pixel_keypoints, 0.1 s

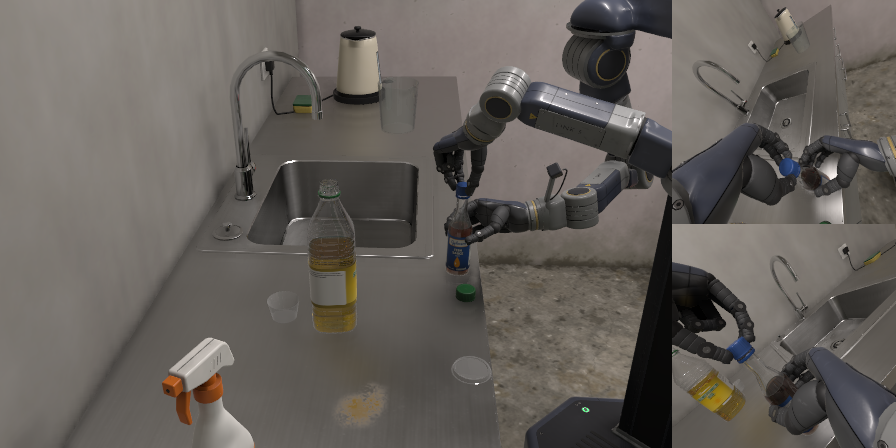R 241 17 1315, -78 52 -36, -60 -41 69, 38, tips 15 21 124, 21 74 126, 5 74 125, -12 73 122, -27 69 109. L 236 -71 1265, 5 88 48, 46 40 -79, 19, tips 15 -30 124, 24 -65 125, 5 -64 124, -10 -43 56, -22 -42 51. Camera 729, -4 -88 -47

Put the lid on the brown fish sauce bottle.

R665467501631521505615508498t499540484i500476493m500486496r501493498l500500500 L627351502627446505623438497t501480493i498511497m500509496r500500500l500500500
